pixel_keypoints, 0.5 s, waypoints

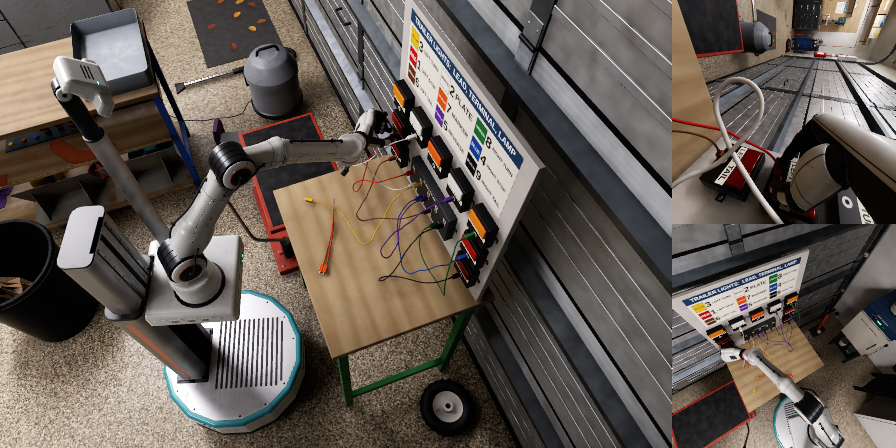R 197 -325 1773, 83 0 56, -34 -78 52, 14, tips 22 42 177, 22 92 178, 9 63 100, -14 57 89, -31 55 83. Base. Camera 1564, -5 -53 -85

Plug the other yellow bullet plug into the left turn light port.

R523361499550371501547364498t500500500i500499500m499499505r500500505l500500501 B500501500
